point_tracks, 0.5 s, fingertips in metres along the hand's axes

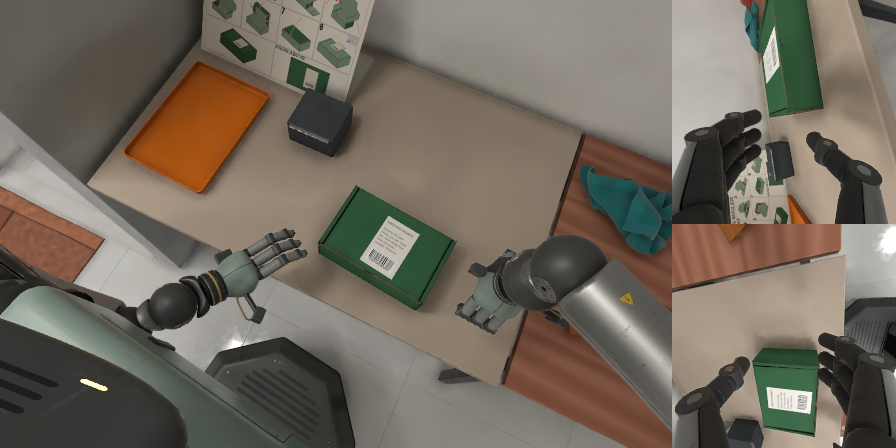R 264 116 777, 7 20 98, -50 86 -14, 78, tips 0 -49 145, 23 47 147, 0 47 147, -23 47 147. L -94 57 871, 77 -35 53, -35 46 81, 51, tips 0 35 145, 23 -34 147, 0 -34 146, -23 -34 147. Base. Camera 942, 2 -36 -93
0: (506.6, 284.8, 0.659)
1: (498.4, 264.9, 0.783)
2: (473.0, 314.1, 0.770)
3 thumb: (0.000, -0.049, 0.145)
4 index: (0.023, 0.047, 0.147)
5 middle: (0.000, 0.047, 0.147)
6 ring: (-0.023, 0.047, 0.147)
10: (232.4, 277.1, 0.807)
11: (282.5, 259.1, 0.900)
12: (292.2, 244.2, 0.842)
13 thumb: (0.000, 0.035, 0.145)
14 index: (0.023, -0.034, 0.147)
15 middle: (0.000, -0.034, 0.146)
16 ring: (-0.023, -0.034, 0.147)
base: (0.000, 0.000, 0.000)

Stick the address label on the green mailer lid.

0: (506.1, 284.8, 0.659)
1: (498.2, 264.7, 0.783)
2: (472.6, 314.4, 0.770)
3 thumb: (0.000, -0.050, 0.145)
10: (231.6, 278.6, 0.806)
11: (281.7, 260.5, 0.900)
12: (291.5, 245.4, 0.841)
13 thumb: (0.000, 0.036, 0.145)
15 middle: (0.000, -0.035, 0.146)
16 ring: (-0.023, -0.035, 0.147)
